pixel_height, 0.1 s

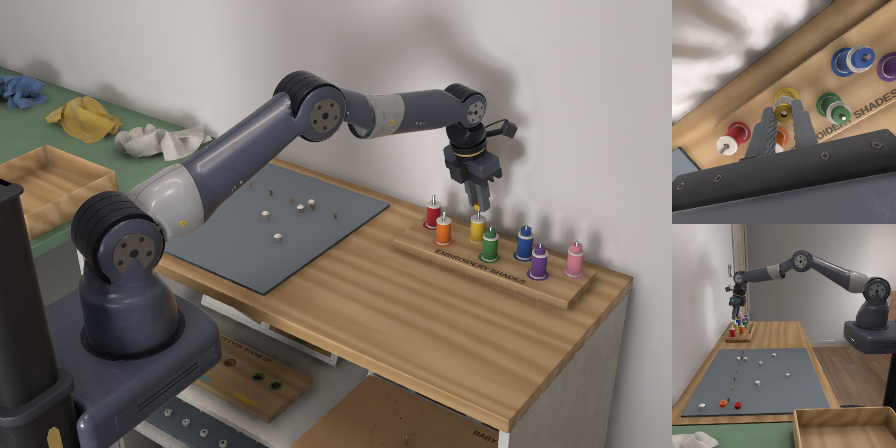R 257 902 1607, 21 97 13, 57 -1 -82, 20. Base. Camera 1009, -1 51 86, 100 3 0

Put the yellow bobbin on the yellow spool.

R478204101500500500495 B500500500
